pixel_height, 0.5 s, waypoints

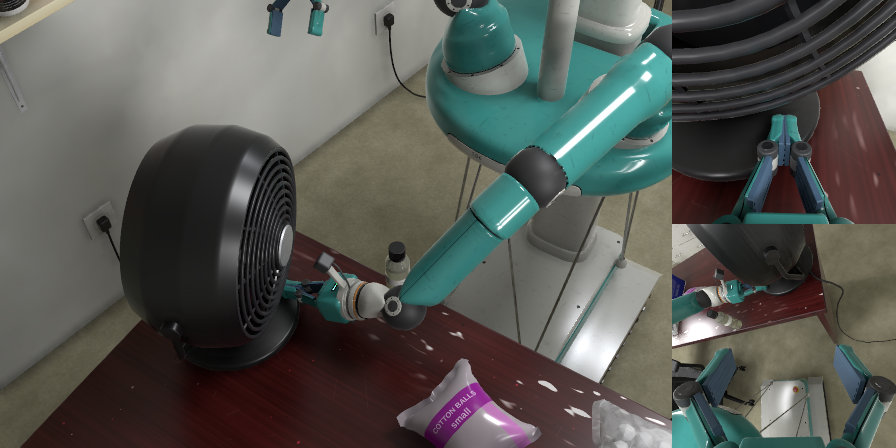R -147 1012 1281, -18 66 -73, -73 40 55, 96. L -172 1272 915, -84 33 43, 46 0 89, 0. Camera 1312, -5 77 64, 100 7 0

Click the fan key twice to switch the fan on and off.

R293035300 L292288046499500499500
